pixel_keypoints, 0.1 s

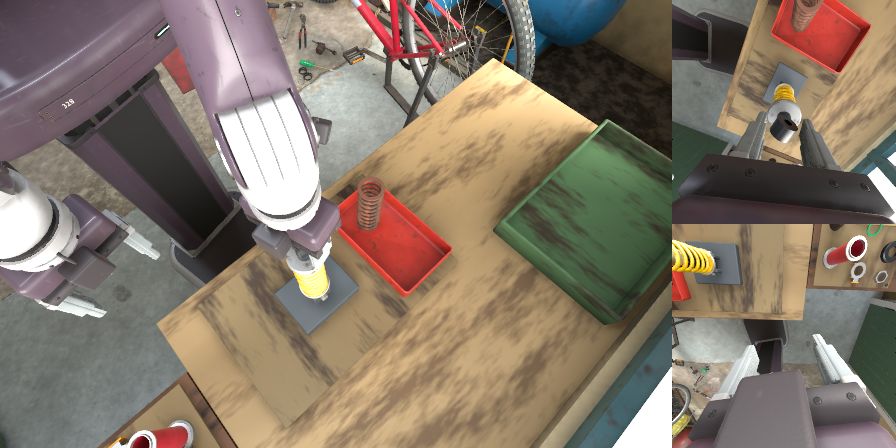R -266 64 457, 3 41 91, -58 75 -32, 79. L -44 28 484, 3 41 91, 86 46 -24, 47. Base. Camera 721, -4 -41 -91

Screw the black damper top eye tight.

R213523500 L452468499491532513440530487
